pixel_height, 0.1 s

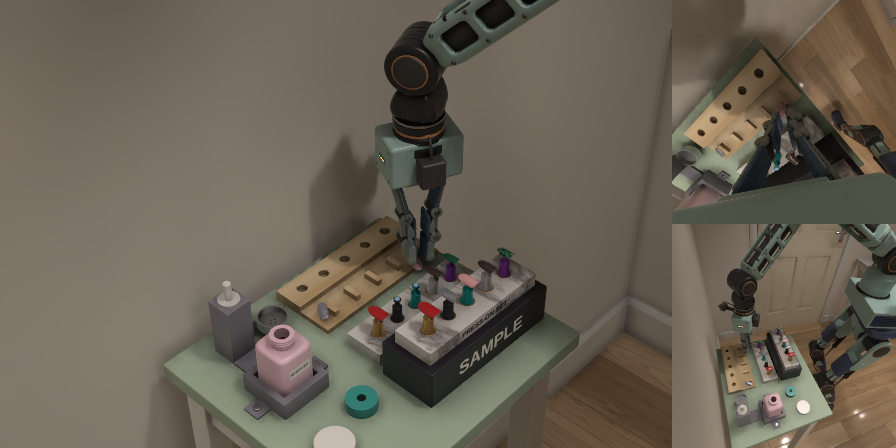R 71 946 1115, 0 100 -1, 95 0 31, 11. Base. Camera 990, -2 63 78, 100 4 0

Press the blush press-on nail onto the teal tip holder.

R417253031500497500500 B500500500
